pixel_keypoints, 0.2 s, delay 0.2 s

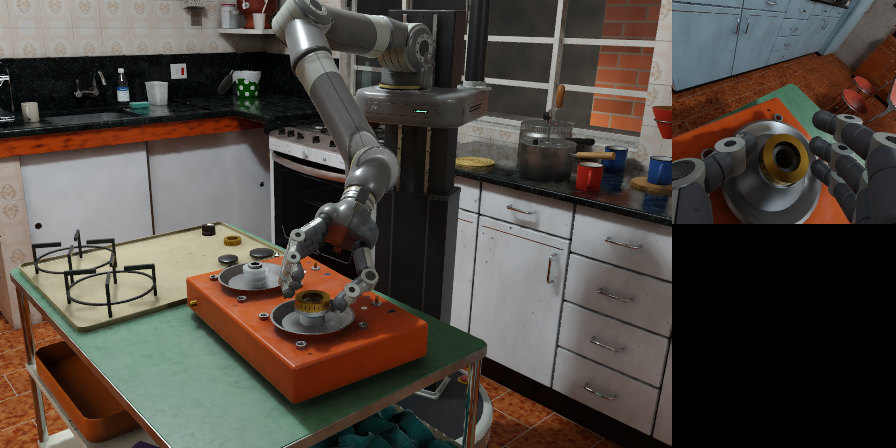R -27 102 1011, -34 73 -60, -92 -40 4, 55, tips 0 -41 175, 30 38 178, 0 38 177, -30 43 178. Base. Camera 545, 1 -95 -31

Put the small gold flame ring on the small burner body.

R506493498504589498458558499t500499500i500501500m500501500r500497500
